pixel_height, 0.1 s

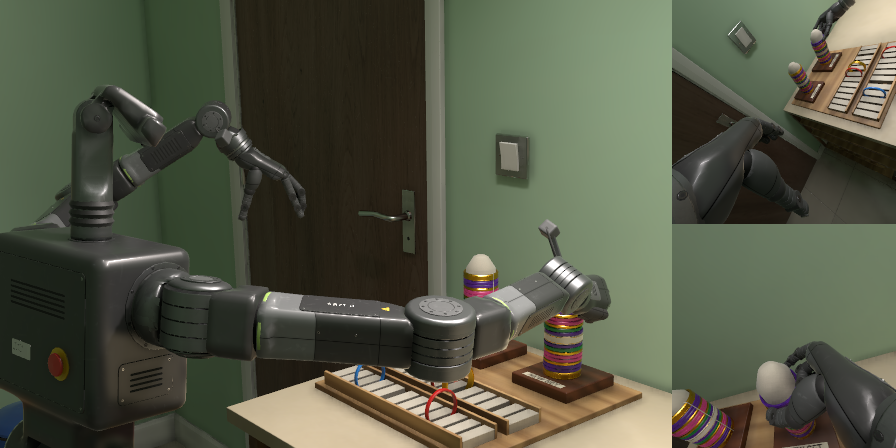R 393 518 1600, -22 54 81, 96 -2 28, 43, tips 14 8 124, 16 87 125, 7 45 62, -10 43 56, -22 42 51. L -145 396 1867, 0 100 0, -99 0 -10, 96, tips 15 12 123, 21 -106 124, 4 -106 125, -13 -107 122, -28 -104 102. Base. Camera 691, -1 22 98, 100 3 0

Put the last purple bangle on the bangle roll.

R565302171500500500502t500498500i500502500m500500500r500500500l501499501 L270212295 B500500500
